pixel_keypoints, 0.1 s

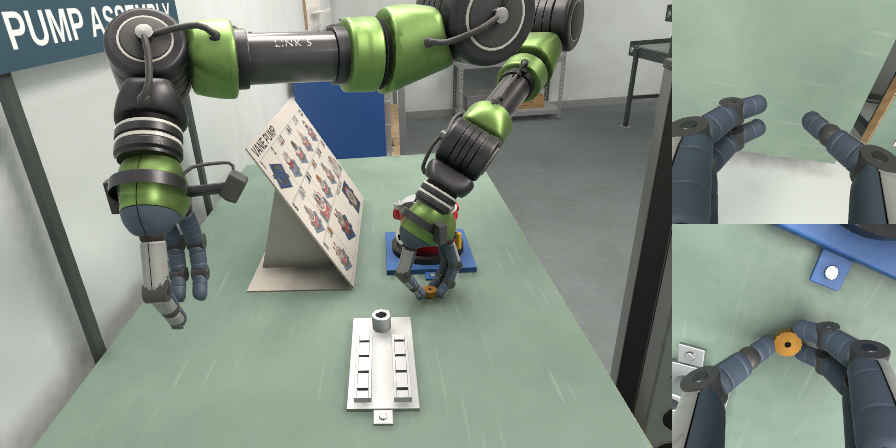R 152 106 826, 9 91 41, 93 -22 30, 14, tips 0 -15 145, 12 16 146, -12 16 147. L -156 77 508, 9 91 41, 2 41 -91, 30, tips 0 24 145, 12 -23 147, -12 -23 146. Base. Camera 1319, -9 -91 -41

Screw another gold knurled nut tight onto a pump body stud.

R590490496585591499595586494t500512495i500490496m500489497 L318447500t500500500i500500500m500500500 B500500500
